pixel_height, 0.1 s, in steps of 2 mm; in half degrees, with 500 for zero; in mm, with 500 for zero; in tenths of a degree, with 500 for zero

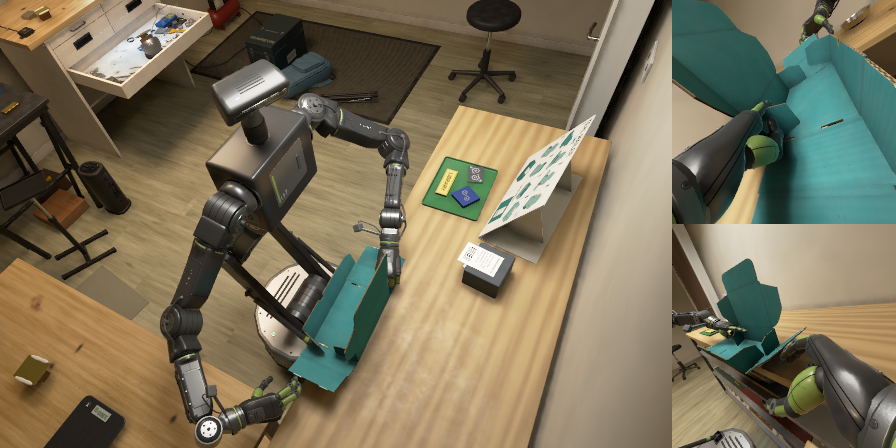R -276 1222 414, 30 55 78, 95 -26 -19, 65, tips 15 7 124, 23 86 125, 6 87 125, -10 40 66, -21 39 59. L 9 1281 710, -6 93 -36, 14 36 92, 0, tips 27 -84 81, 27 -145 96, 4 -39 63, -10 -38 58, -22 -38 54. Base. Camera 2138, -8 79 60, 99 11 0

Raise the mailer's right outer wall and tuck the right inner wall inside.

R285378448500498500501t500500500i500500500m500500500r500500500l500500500 L382290421506499499500t500499500i499508509m500500500r500500500l500500500 B500500500
